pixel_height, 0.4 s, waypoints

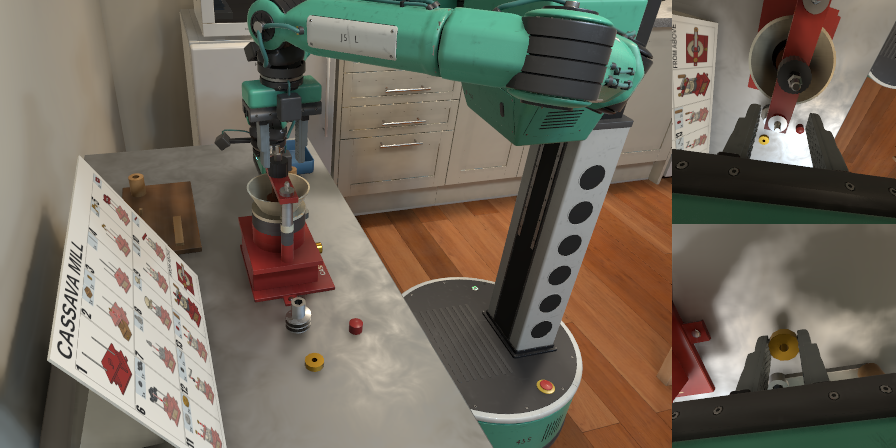R -114 622 1023, -1 100 1, -29 -1 96, 27. L -66 400 800, 1 100 0, 93 0 38, 46. Camera 655, 3 55 84, 100 -5 0

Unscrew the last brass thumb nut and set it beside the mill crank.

R269210012500500500473 L280171219501511500500
